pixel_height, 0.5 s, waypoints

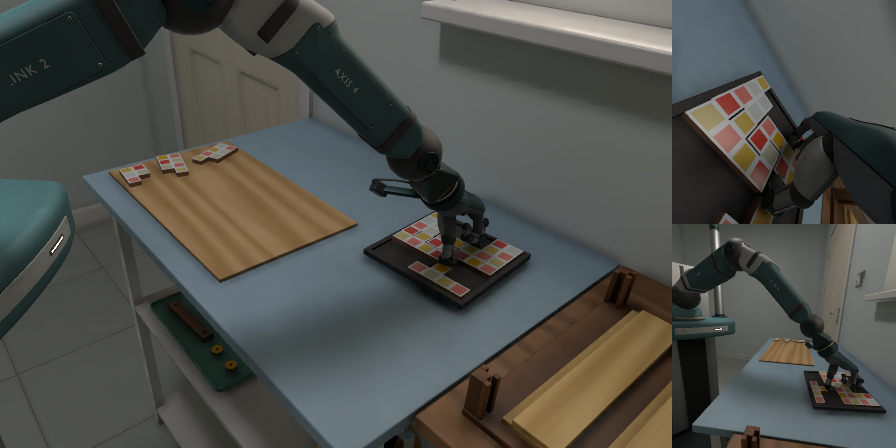R 221 505 737, 18 97 -19, 73 0 69, 31, tips 16 16 108, 16 79 108, 6 45 62. Base. Camera 518, 1 52 86, 100 -2 0

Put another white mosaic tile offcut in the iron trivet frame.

R465249029500500500502t500499501i500500500m500499505 B500500500
